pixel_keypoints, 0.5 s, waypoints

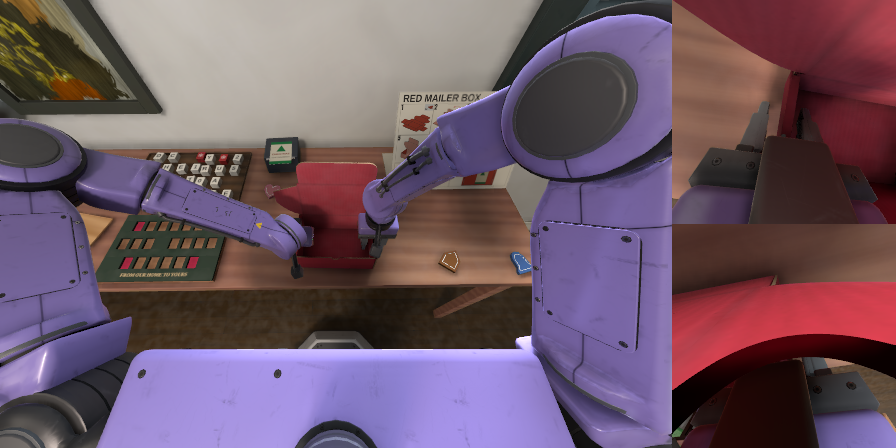R 104 56 648, 0 53 85, 100 0 -1, 40. L -106 34 670, 1 4 100, 100 3 -1, 40. Base. Head 0 58. Camera 1361, 0 -53 -85

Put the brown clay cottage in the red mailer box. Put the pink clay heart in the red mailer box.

R572476382539515402580516402 L423474383457501394418499396 B500500500 E499500
